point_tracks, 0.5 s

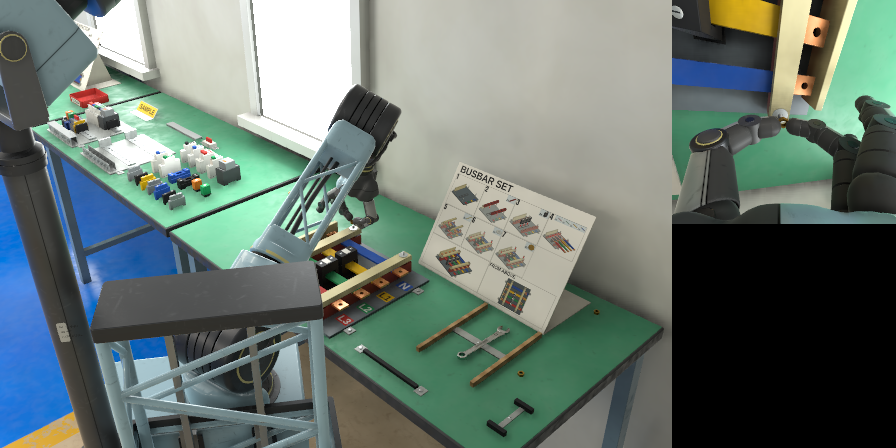R 47 -9 1993, -13 78 61, -72 -50 49, 6, tips 0 -16 158, 30 100 173, 0 13 160, -30 100 174. Base. Camera 1066, -4 -87 -49
0: (357.9, 185.6, 1.920)
1: (354.9, 222.2, 1.986)
2: (348.3, 217.8, 1.999)
3: (0.000, -0.016, 0.158)
4: (0.030, 0.100, 0.173)
5: (0.000, 0.013, 0.160)
6: (-0.030, 0.100, 0.174)
base: (0.000, 0.000, 0.000)

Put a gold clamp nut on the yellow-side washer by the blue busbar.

0: (357.8, 187.4, 1.923)
1: (354.4, 223.4, 1.991)
2: (349.3, 220.0, 2.001)
3: (0.000, -0.014, 0.156)
5: (0.000, 0.008, 0.157)
6: (-0.030, 0.101, 0.174)
